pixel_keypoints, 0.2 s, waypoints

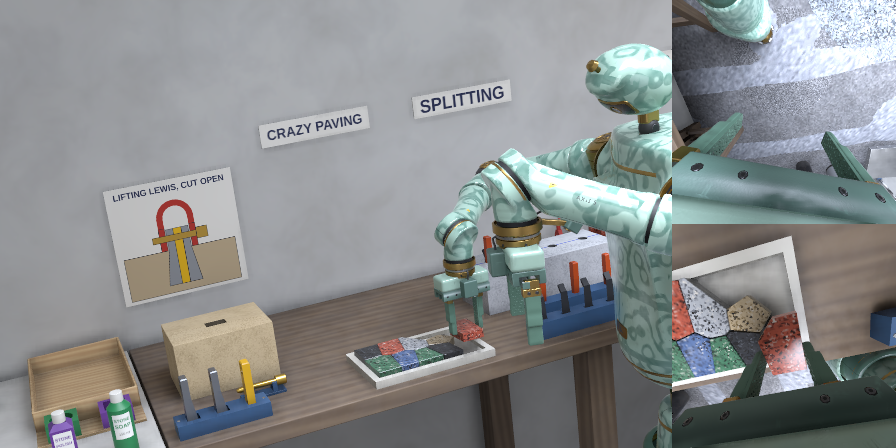R 282 219 1989, 13 96 25, 93 -21 29, 51. L 276 141 1331, 14 96 25, 2 25 -97, 110. Base. Camera 1608, -14 -96 -25

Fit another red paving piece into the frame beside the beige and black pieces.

R623574500616657500641646499 L680525500 B500500500
